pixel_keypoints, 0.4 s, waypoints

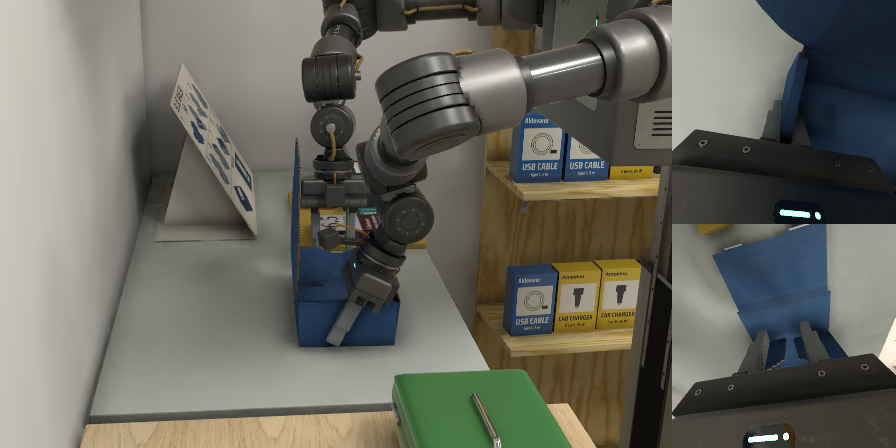R -5 40 1636, 0 98 20, 100 -1 7, 44. L -1 159 1394, -46 85 26, -7 -33 94, 10. Camera 1515, 1 -94 -33

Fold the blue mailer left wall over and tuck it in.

R495431499476534499514534499 L542577503499671501500682504
